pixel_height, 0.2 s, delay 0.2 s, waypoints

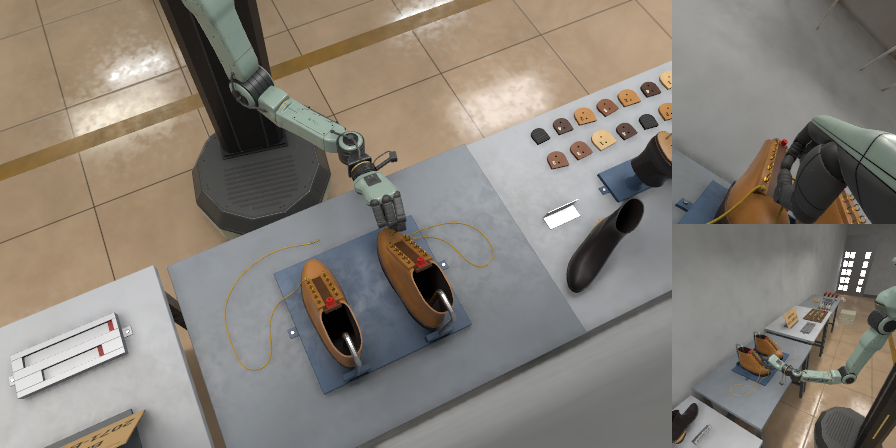R 134 1113 448, 33 48 -81, 16 -88 -46, 0, tips 22 47 129, 25 65 130, 8 54 75, -14 51 67. Camera 1236, -2 92 39, 100 2 0

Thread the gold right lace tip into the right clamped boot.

R398232120507497500500t501507496i501494497m500499501r500499501
